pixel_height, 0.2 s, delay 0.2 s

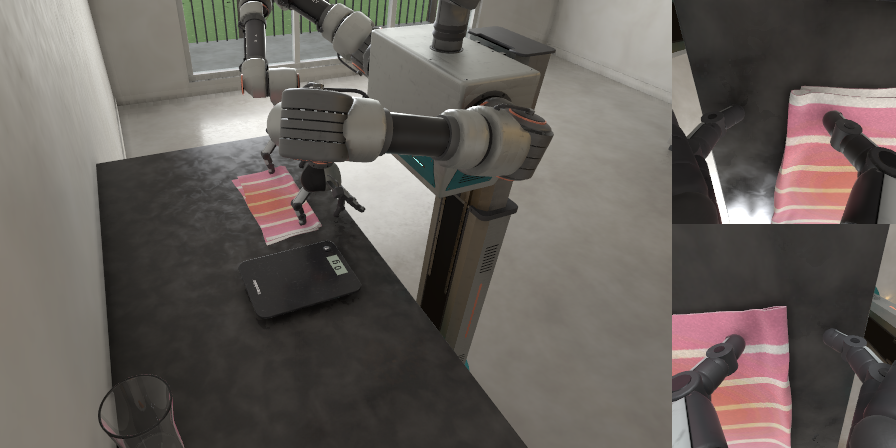R -118 674 1152, 0 100 1, 92 0 40, 69, tips 0 -45 145, 23 103 129, 0 43 147, -23 103 129. L -20 676 925, 0 100 0, -92 0 -40, 70, tips 0 45 145, 23 -100 132, 0 -43 147, -23 -98 133. Base. Camera 699, 2 60 80, 100 -3 0

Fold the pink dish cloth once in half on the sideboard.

R295163024500500500501t500500500i500500500m500500500r500500500 L329212022500500500501t500500500i500497497m500500500r500497497 B500500500
